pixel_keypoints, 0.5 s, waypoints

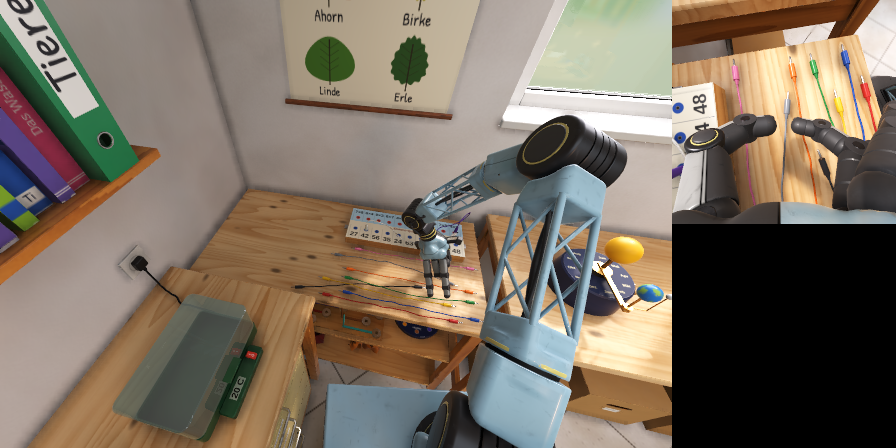R 418 172 1034, 52 74 43, -44 66 -61, 17, tips 0 -21 158, 30 125 157, 0 19 160, -30 123 159. Base. Camera 933, 0 -70 -72

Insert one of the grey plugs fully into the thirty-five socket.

R585540521602564513604578499t500500500i500500500m500500500r500502497 B500500500
